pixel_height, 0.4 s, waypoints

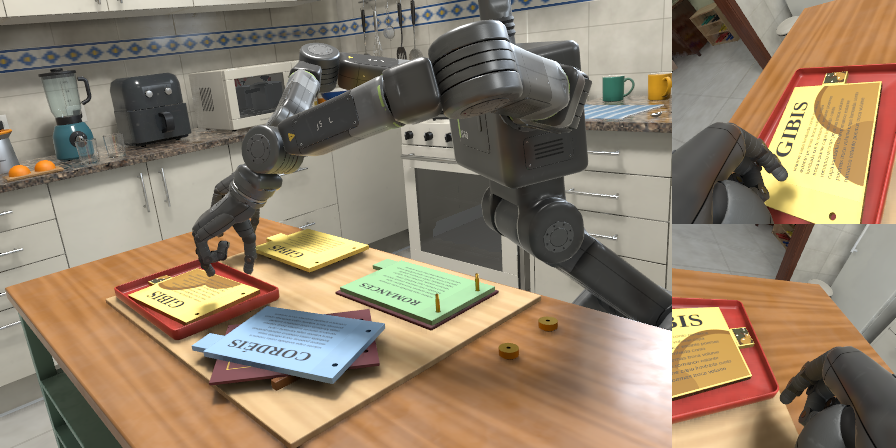R -237 317 1101, -8 96 -25, -100 -7 6, 30, tips 15 16 124, 15 78 126, 7 44 74, -9 40 66, -21 39 59. L -212 317 887, -2 99 14, 100 3 -6, 30, tips 15 -16 124, 15 -77 126, 6 -44 74, -10 -40 66, -21 -39 59. Base. Camera 395, -3 29 96, 99 12 0

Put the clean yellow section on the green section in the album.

R302214064489504498501t500500500i500500500m500500500r500500500l501500500 L305245065500505498501t499500500i500500500m500500500r500500500l500500500 B500500500
